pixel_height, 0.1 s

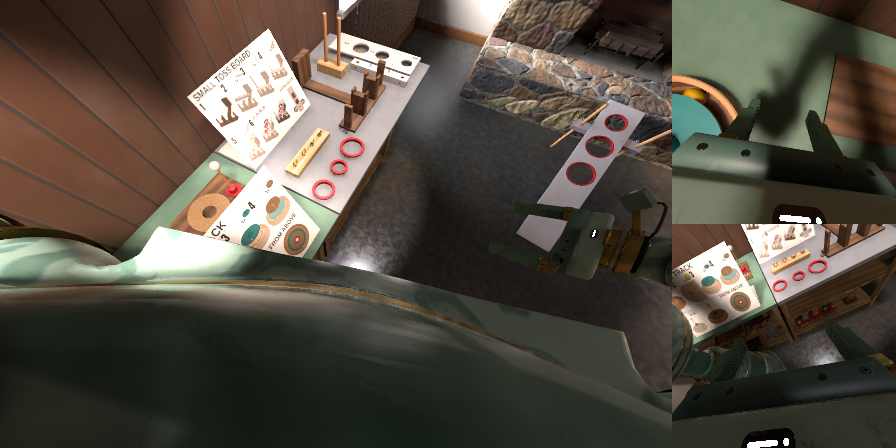R 339 403 168, -63 58 52, 67 7 74, 110. L -572 602 -47, -46 85 25, 47 0 88, 65. Base. Camera 737, 0 92 40, 100 0 0

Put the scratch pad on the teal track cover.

R509226334 L109317129500517500500 B500500500
